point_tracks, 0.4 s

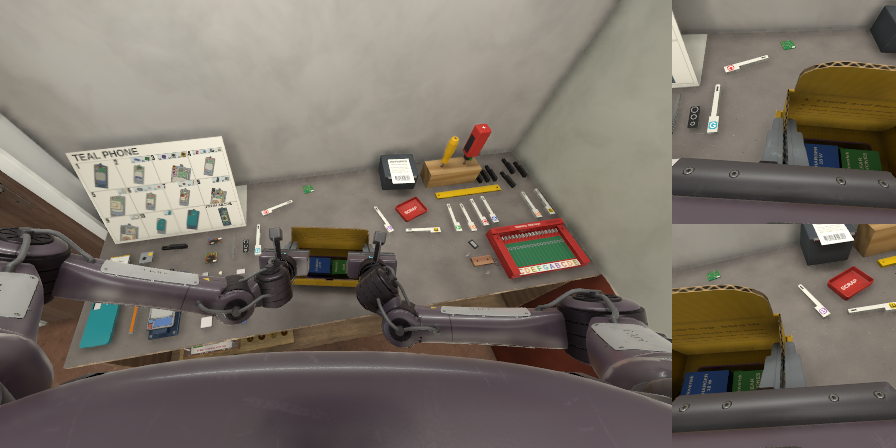R 85 67 727, 3 -31 95, 100 2 -2, 2. L -117 60 731, 3 -30 95, 100 3 -2, 2. Base. Head 0 57. Camera 1581, 0 -54 -84
0: (371.3, 268.6, 0.613)
1: (362.6, 247.7, 0.727)
2: (370.9, 247.9, 0.727)
10: (282.2, 265.3, 0.616)
11: (295.7, 245.4, 0.730)
12: (287.5, 245.2, 0.731)
base: (0.000, 0.000, 0.000)
head: (0.000, 1.000)

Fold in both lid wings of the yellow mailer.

0: (367.4, 280.7, 0.619)
1: (361.8, 256.3, 0.732)
2: (369.3, 256.9, 0.731)
10: (285.3, 278.1, 0.623)
11: (296.0, 254.4, 0.736)
12: (288.6, 254.5, 0.736)
head: (0.002, 1.000)
